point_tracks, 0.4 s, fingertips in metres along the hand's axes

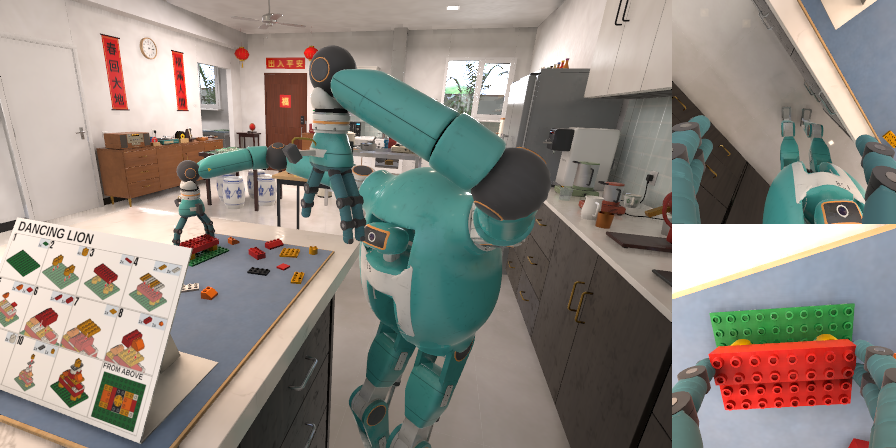R -488 52 1205, -6 94 32, 50 -25 83, 121, tips 0 -70 146, 12 68 147, -12 68 147. L -14 -6 600, -4 95 31, -57 -27 78, 126, tips 0 75 145, 12 -74 147, -12 -74 147. Base. Camera 502, 4 -95 -31
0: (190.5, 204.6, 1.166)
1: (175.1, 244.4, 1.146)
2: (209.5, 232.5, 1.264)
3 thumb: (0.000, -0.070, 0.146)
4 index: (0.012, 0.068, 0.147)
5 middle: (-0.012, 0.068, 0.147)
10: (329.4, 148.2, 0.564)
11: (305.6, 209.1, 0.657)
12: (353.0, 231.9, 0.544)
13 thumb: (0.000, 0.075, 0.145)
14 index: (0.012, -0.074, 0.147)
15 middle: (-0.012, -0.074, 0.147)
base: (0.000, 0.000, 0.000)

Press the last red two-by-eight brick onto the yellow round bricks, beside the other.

0: (191.4, 209.0, 1.170)
1: (178.0, 248.0, 1.157)
2: (208.3, 237.0, 1.262)
3 thumb: (0.000, -0.034, 0.150)
4 index: (0.012, 0.040, 0.151)
5 middle: (-0.012, 0.041, 0.151)
10: (329.3, 148.2, 0.563)
11: (305.6, 209.1, 0.657)
12: (352.9, 231.9, 0.544)
